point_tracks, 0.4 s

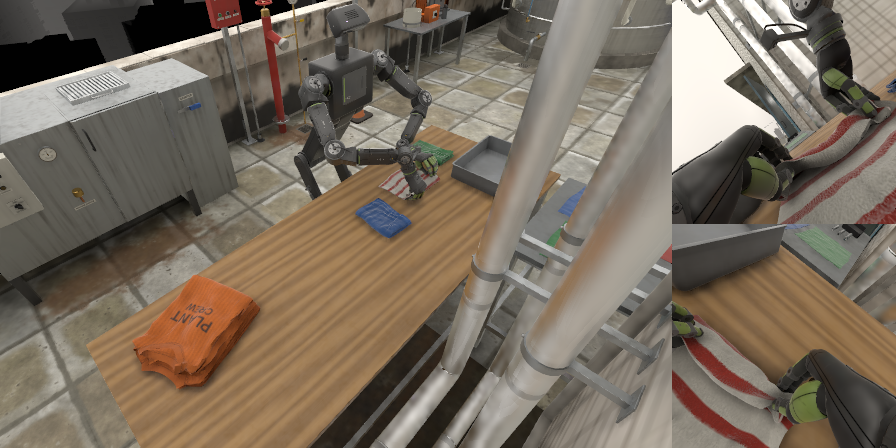R 359 -140 1712, -11 49 87, 78 58 -23, 4, tips 15 34 126, 22 53 126, 5 54 127, -13 49 123, -28 50 109. L 457 -239 1799, 46 89 -2, -32 19 93, 2, tips 18 -44 122, 23 -62 126, 3 -60 125, -13 -55 122, -28 -56 110. Base. Camera 1113, -4 -73 -68
0: (420.6, 177.3, 1.608)
1: (410.4, 191.3, 1.714)
2: (414.8, 194.3, 1.709)
3: (0.015, 0.034, 0.126)
4: (0.022, 0.053, 0.126)
5: (0.005, 0.054, 0.127)
6: (-0.013, 0.049, 0.123)
7: (-0.028, 0.050, 0.109)
10: (417.5, 152.1, 1.802)
11: (427.7, 174.6, 1.809)
12: (430.2, 173.2, 1.789)
13: (0.018, -0.044, 0.122)
14: (0.023, -0.062, 0.126)
15: (0.003, -0.060, 0.125)
16: (-0.013, -0.055, 0.122)
17: (-0.028, -0.056, 0.110)
base: (0.000, 0.000, 0.000)

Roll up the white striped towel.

0: (423.8, 178.7, 1.598)
1: (414.0, 193.2, 1.704)
2: (417.7, 195.6, 1.699)
3: (0.020, 0.072, 0.108)
4: (0.019, 0.034, 0.117)
5: (0.005, 0.042, 0.121)
6: (-0.013, 0.047, 0.122)
7: (-0.028, 0.049, 0.109)
10: (421.3, 153.6, 1.788)
11: (431.3, 176.3, 1.797)
12: (433.6, 175.2, 1.779)
13: (0.019, -0.065, 0.111)
14: (0.020, -0.042, 0.118)
15: (0.005, -0.052, 0.122)
16: (-0.012, -0.054, 0.122)
